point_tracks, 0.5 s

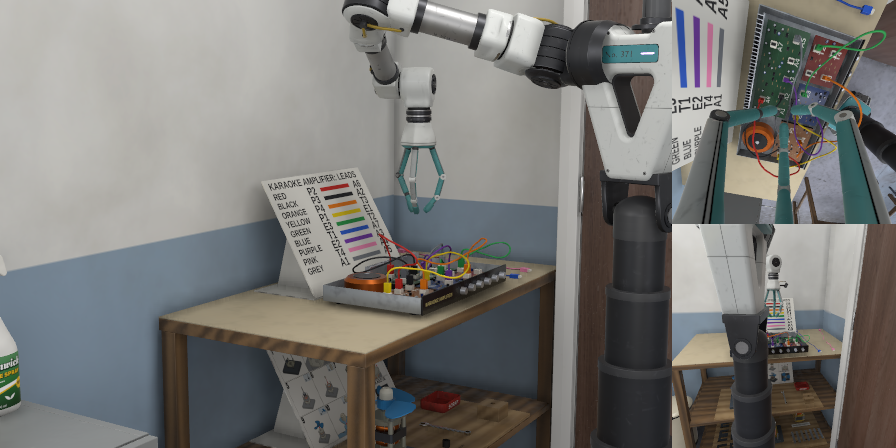R 195 -38 2351, 1 99 15, 67 11 -73, 24, tips 0 -19 199, 16 9 199, -16 9 199. Base. Camera 1345, 0 -99 -15
0: (417.5, 156.4, 2.333)
1: (410.5, 206.1, 2.367)
2: (424.2, 207.9, 2.335)
3: (0.000, -0.019, 0.199)
4: (0.016, 0.009, 0.199)
5: (-0.016, 0.009, 0.199)
base: (0.000, 0.000, 0.000)

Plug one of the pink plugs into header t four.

0: (450.0, 147.6, 2.411)
1: (441.1, 196.9, 2.429)
2: (459.4, 196.6, 2.426)
4: (0.016, 0.009, 0.200)
5: (-0.016, 0.009, 0.200)
base: (0.000, 0.000, 0.001)
